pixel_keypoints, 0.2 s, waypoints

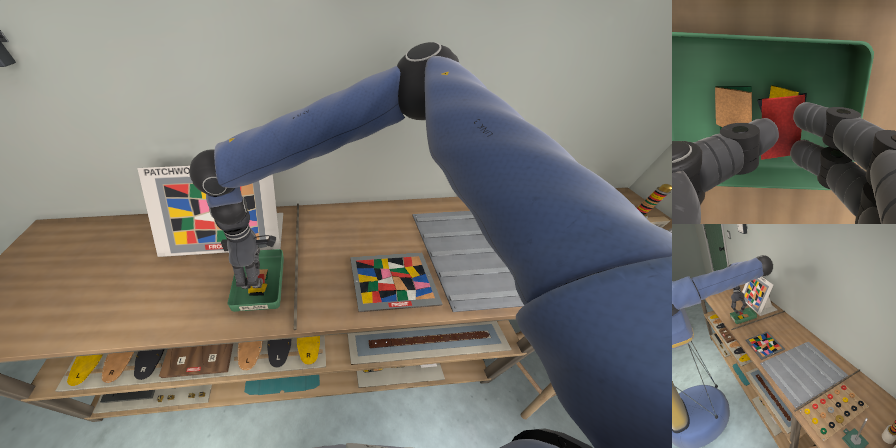R -239 150 783, 0 71 71, 6 71 -71, 10, tips 0 -16 176, 15 16 178, -15 16 178. Base. Head -5 45. Camera 735, 0 -71 -71

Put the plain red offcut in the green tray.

R406537497417572494415580503t500510496i500492497m500492497 B500500500
